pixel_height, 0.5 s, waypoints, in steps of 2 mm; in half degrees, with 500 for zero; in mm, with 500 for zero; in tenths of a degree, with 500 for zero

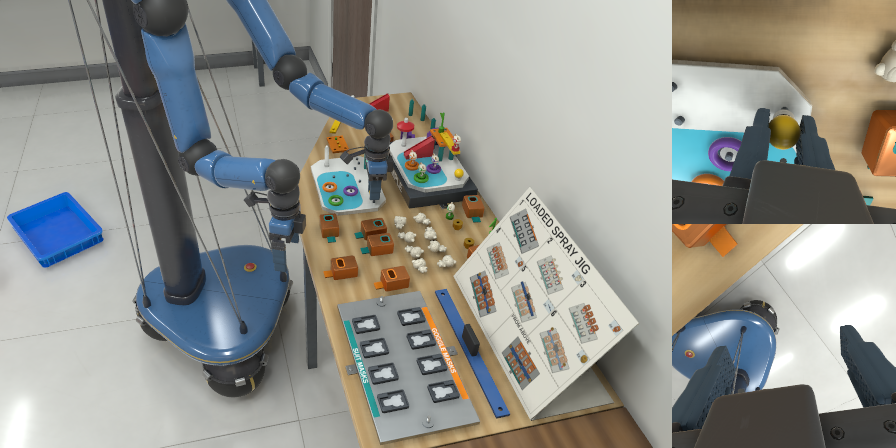R -106 991 1070, 0 100 0, -23 0 -97, 94. L 122 1043 1381, 0 100 0, 8 0 -100, 26. Base. Camera 1894, 1 64 76, 100 -1 0

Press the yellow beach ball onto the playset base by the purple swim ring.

R286251451 L373196417500500500475 B500500500
